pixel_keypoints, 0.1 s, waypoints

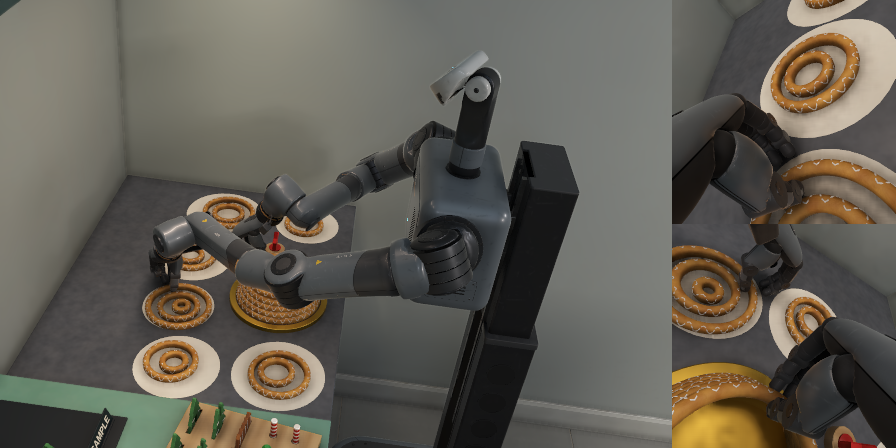R -207 90 1854, 6 86 51, -91 -16 39, 6, tips 16 31 123, 24 53 124, 6 53 124, -14 43 56. L -400 141 1862, -7 86 51, 43 49 -76, 25, tips 17 -26 123, 25 -67 124, 6 -67 125, -13 -40 67. Base. Camera 1233, 11 -82 -57

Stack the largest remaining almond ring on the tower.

R408490500418555501410552499t504527490i499486493m500490495r500500500 L333525500339596499333579502t500501500i500500500m500500500r500500498 B500500500
